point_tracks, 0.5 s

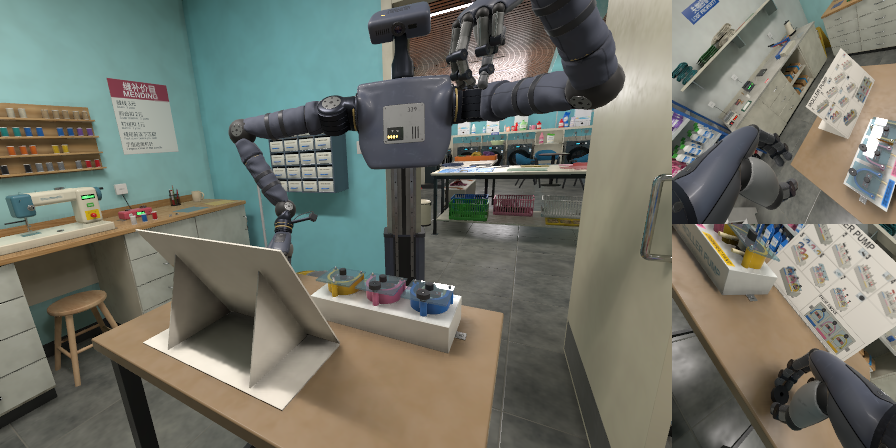R -164 164 1026, 7 97 24, -14 25 -96, 22, tips 15 27 125, 24 64 126, 6 65 126, -10 40 66, -21 39 59. L 221 -230 492, 7 97 25, 87 -18 47, 25, tips 15 -27 124, 24 -67 125, 6 -66 125, -10 -40 66, -21 -39 59. Base. Camera 415, -7 -97 -25
0: (281.8, 237.8, 0.997)
1: (287.5, 269.9, 1.046)
2: (283.8, 274.9, 1.006)
3: (0.015, 0.027, 0.125)
4: (0.024, 0.064, 0.126)
5: (0.006, 0.065, 0.126)
6: (-0.010, 0.040, 0.066)
7: (-0.021, 0.039, 0.059)
10: (476.6, -7.9, 0.462)
11: (482.5, 79.2, 0.502)
12: (463.9, 78.2, 0.481)
13: (0.015, -0.027, 0.124)
14: (0.024, -0.067, 0.125)
15: (0.006, -0.066, 0.125)
16: (-0.010, -0.040, 0.066)
17: (-0.021, -0.039, 0.059)
base: (0.000, 0.000, 0.000)

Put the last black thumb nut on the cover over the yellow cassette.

0: (281.5, 236.2, 0.996)
1: (286.4, 269.4, 1.036)
2: (284.3, 272.3, 1.013)
3: (0.017, 0.044, 0.120)
4: (0.023, 0.055, 0.123)
5: (0.006, 0.058, 0.123)
6: (-0.010, 0.040, 0.062)
7: (-0.021, 0.039, 0.057)
10: (476.7, -8.0, 0.462)
11: (482.5, 79.3, 0.502)
12: (464.0, 78.3, 0.481)
13: (0.015, -0.026, 0.125)
16: (-0.010, -0.041, 0.065)
